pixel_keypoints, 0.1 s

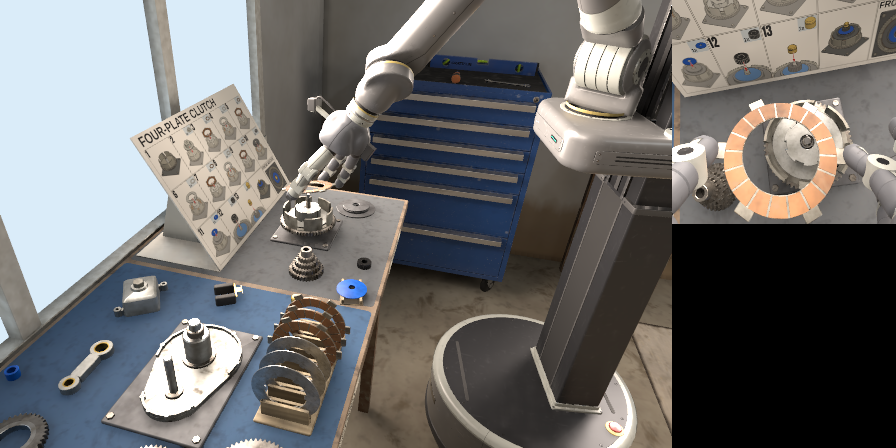R -52 -88 999, -54 67 52, 42 -32 85, 110, tips 0 -70 176, 30 98 175, 0 63 178, -30 98 175. Camera 570, 4 -86 -51

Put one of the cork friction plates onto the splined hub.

R508382516464453525485426510t500508501i500500500m500489500r500500500
